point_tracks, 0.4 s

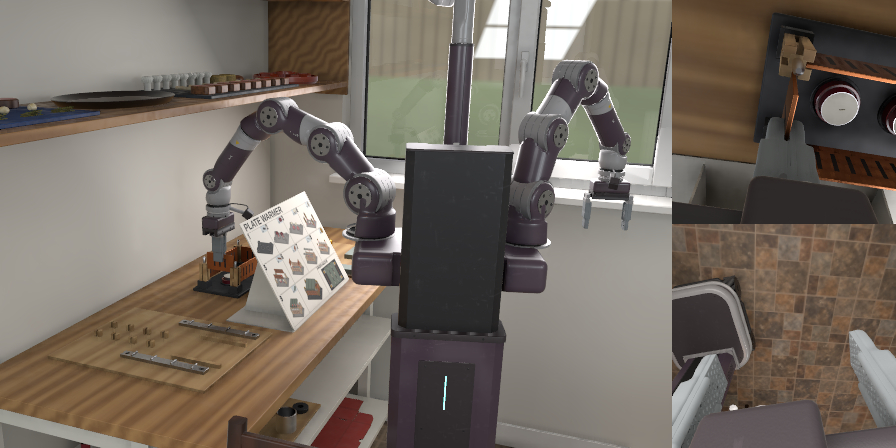R 739 1 1923, -2 97 26, 100 4 -8, 94. L -330 93 1982, -2 97 26, 37 -23 90, 2. Base. Camera 717, 2 -97 -26
0: (609.3, 180.3, 1.892)
1: (582.7, 222.3, 1.928)
2: (625.3, 224.1, 1.919)
10: (217.6, 214.8, 1.951)
11: (220.5, 254.8, 1.992)
12: (216.5, 256.9, 1.972)
base: (0.000, 0.000, 0.000)

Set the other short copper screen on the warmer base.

0: (609.4, 180.4, 1.892)
1: (582.8, 222.4, 1.928)
2: (625.4, 224.2, 1.919)
10: (217.6, 218.7, 1.954)
11: (220.5, 258.7, 1.994)
12: (216.8, 260.7, 1.976)
